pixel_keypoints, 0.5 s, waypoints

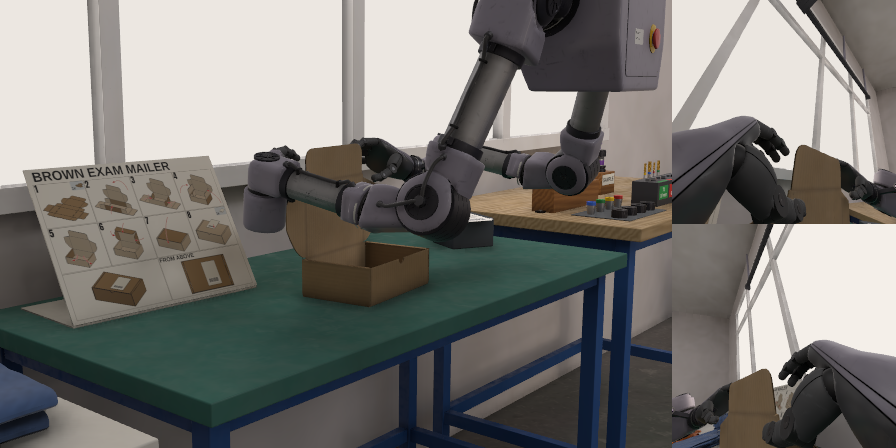R 63 -128 1896, -56 36 -75, -66 -74 14, 57, tips 15 11 125, 24 83 126, 5 83 125, -14 83 122, -36 83 109. L -68 -96 1697, 49 10 87, 50 78 -38, 58, tips 15 -10 124, 24 -83 126, 5 -83 125, -14 -83 122, -36 -83 110. Base. Camera 1221, 0 -99 -16

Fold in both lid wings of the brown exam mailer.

R549391487529438490512395482t500500500i500500500m500500500r500500500l500500500 L440413516480457516468399513t500500500i500499500m500499500r500500500l500500500 B500500500
